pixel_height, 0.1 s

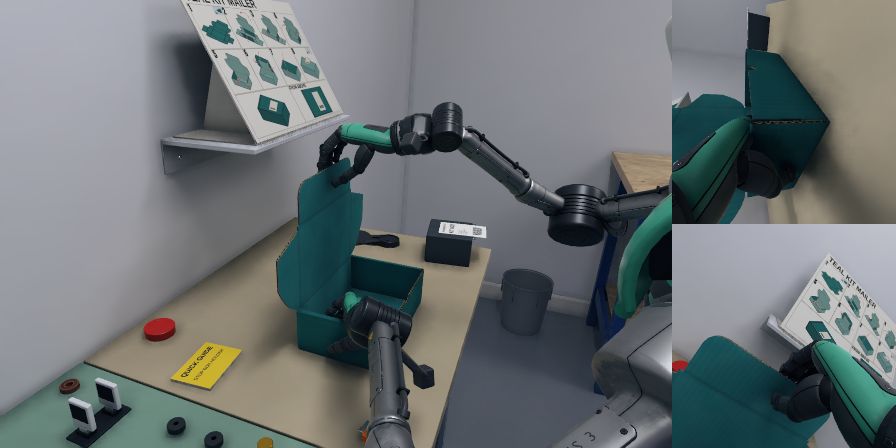R -8 229 825, -53 82 23, -75 -58 33, 14, tips 15 32 125, 21 62 125, 4 60 126, -13 64 121, -28 65 110. L 5 491 680, -58 74 34, -44 7 -90, 4, tips 15 -35 124, 21 -53 125, 4 -54 125, -13 -54 122, -28 -55 110. Base. Camera 521, 0 37 93, 100 -1 0

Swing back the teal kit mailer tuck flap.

R329174291500500500491t500505500i500495500m500494500r500496500l500502500 L335349018501500501496t504469486i499514493m501507496r501504498l500502499 B500500500
